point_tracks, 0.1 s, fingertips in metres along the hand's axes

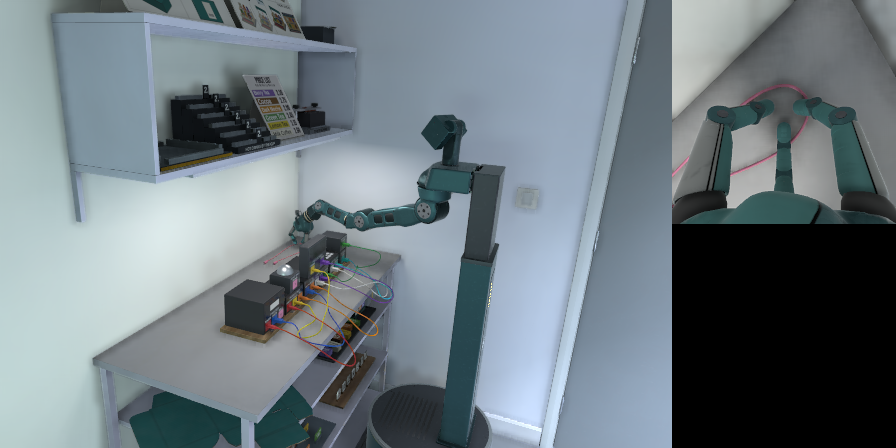R -177 93 2404, -19 80 57, 98 21 3, 27, tips 0 -22 152, 18 11 152, -18 11 152. Base. Camera 1671, 4 -95 -30
0: (303.0, 222.4, 2.335)
1: (294.6, 240.8, 2.403)
2: (303.9, 242.8, 2.404)
3 thumb: (0.000, -0.022, 0.152)
4 index: (0.018, 0.011, 0.152)
5 middle: (-0.018, 0.011, 0.152)
base: (0.000, 0.000, 0.000)

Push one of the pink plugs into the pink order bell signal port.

0: (305.7, 222.5, 2.336)
1: (297.2, 240.9, 2.403)
2: (306.6, 242.9, 2.405)
4 index: (0.019, 0.010, 0.152)
5 middle: (-0.019, 0.012, 0.152)
